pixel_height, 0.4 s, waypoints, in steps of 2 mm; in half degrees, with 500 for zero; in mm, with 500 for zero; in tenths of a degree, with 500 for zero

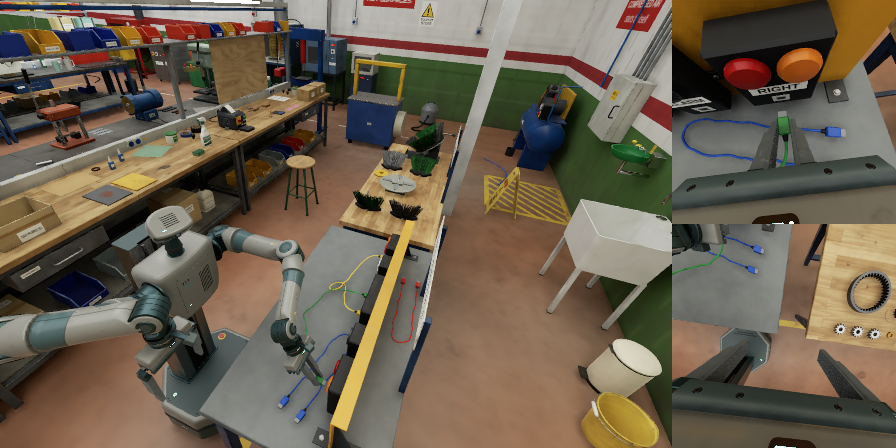R -390 846 429, 0 100 0, -37 0 -93, 128. L -14 1125 558, 46 87 -18, -37 1 -93, 21. Base. Camera 1210, 3 59 81, 100 -5 0

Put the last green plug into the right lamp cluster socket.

R180371182500500500500 L320381035499500499479 B500500500
